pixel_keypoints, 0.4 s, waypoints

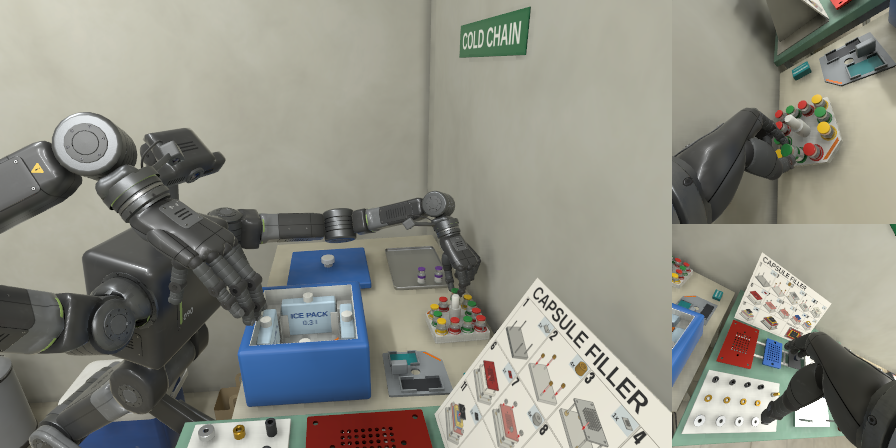R -152 96 519, 6 93 36, 96 5 -27, 96, tips 15 -12 123, 21 106 124, 4 106 125, -13 107 122, -28 104 102. L 304 167 1046, 6 93 36, -37 -32 87, 7, tips 15 -32 124, 16 -63 125, 7 -45 63, -10 -42 56, -22 -42 51. Base. Camera 628, -6 -93 -36

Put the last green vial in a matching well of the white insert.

R362479500340606500421619500t500500500 L620538503615599499620604506t501489497i502510497m500500500r500500500l501501501
